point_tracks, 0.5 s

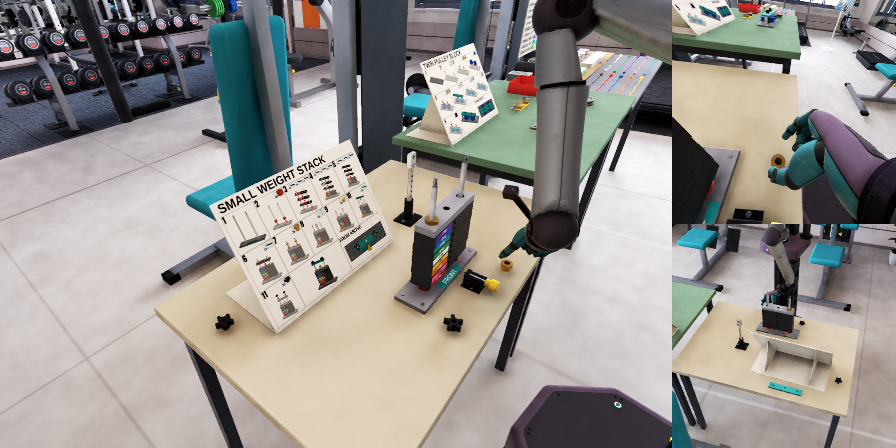R 417 58 903, -24 50 83, 81 -36 46, 32, tips 15 14 124, 15 79 126, 6 43 74, -10 40 66, -21 39 60. Base. Camera 640, -5 -83 -56
0: (547.5, 222.0, 0.804)
1: (505.0, 252.1, 0.891)
2: (518.2, 243.4, 0.915)
3: (0.015, 0.014, 0.124)
4: (0.015, 0.079, 0.126)
5: (0.006, 0.043, 0.074)
6: (-0.010, 0.040, 0.066)
7: (-0.021, 0.039, 0.060)
base: (0.000, 0.000, 0.000)

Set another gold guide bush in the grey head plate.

0: (544.3, 230.5, 0.815)
1: (503.8, 258.7, 0.905)
2: (514.8, 251.5, 0.925)
3: (0.015, 0.023, 0.124)
4: (0.016, 0.072, 0.125)
5: (0.006, 0.044, 0.074)
6: (-0.010, 0.040, 0.065)
7: (-0.021, 0.039, 0.059)
